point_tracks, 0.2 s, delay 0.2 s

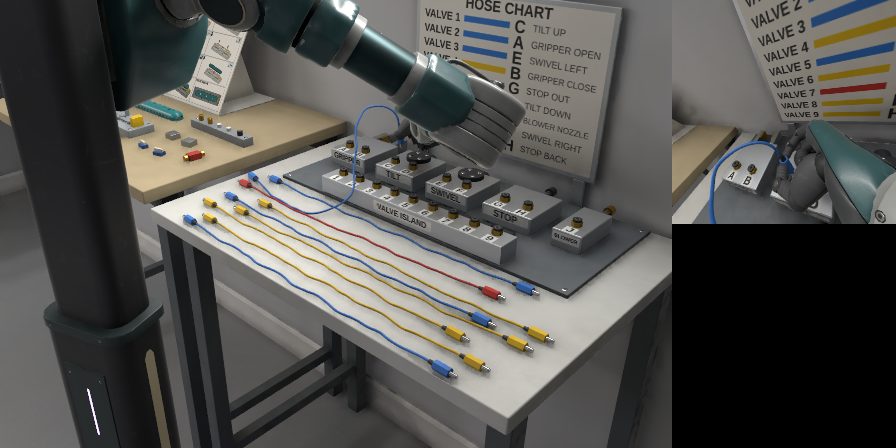R 126 -179 1411, -56 28 78, 69 -37 62, 2, tips 18 35 106, 18 58 108, 6 45 62, -10 43 55, -22 42 51. Base. Camera 600, -2 -89 -46
0: (435.6, 112.2, 1.317)
1: (393.0, 137.4, 1.404)
2: (399.6, 134.3, 1.417)
3: (0.018, 0.035, 0.106)
4: (0.018, 0.058, 0.108)
5: (0.006, 0.045, 0.062)
6: (-0.010, 0.043, 0.055)
7: (-0.022, 0.042, 0.051)
base: (0.000, 0.000, 0.000)

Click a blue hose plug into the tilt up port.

0: (427.7, 117.2, 1.331)
1: (386.6, 141.2, 1.419)
2: (392.8, 138.2, 1.432)
3: (0.019, 0.043, 0.102)
4: (0.019, 0.050, 0.104)
5: (0.006, 0.045, 0.063)
6: (-0.011, 0.044, 0.055)
7: (-0.021, 0.041, 0.051)
